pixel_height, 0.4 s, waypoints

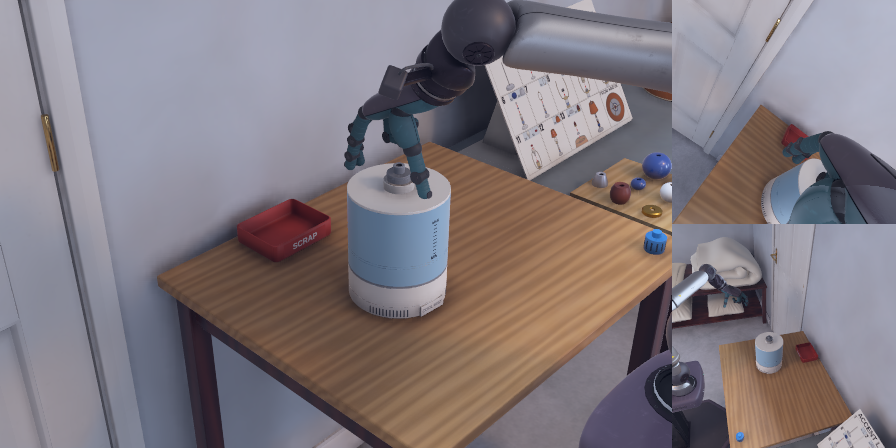R 52 521 984, 0 100 0, -69 0 72, 96, tips 15 -12 123, 23 105 124, 6 106 125, -10 40 66, -21 39 60. Base. Camera 867, -1 52 86, 100 2 0

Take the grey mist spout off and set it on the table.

R390163334500500500468t500519501i500477501m500479500r500500501l500500500
